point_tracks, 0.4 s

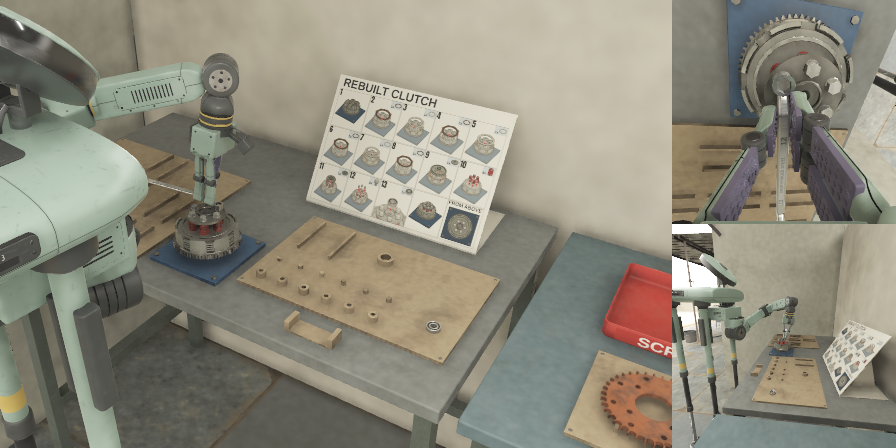R -259 -63 1470, -18 87 45, -39 36 -85, 10. Base. Camera 856, 3 -85 -53
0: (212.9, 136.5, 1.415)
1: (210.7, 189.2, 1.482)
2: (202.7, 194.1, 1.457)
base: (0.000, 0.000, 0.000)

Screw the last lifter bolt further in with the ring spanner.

0: (223.3, 138.9, 1.407)
1: (223.7, 189.7, 1.481)
2: (213.7, 189.3, 1.476)
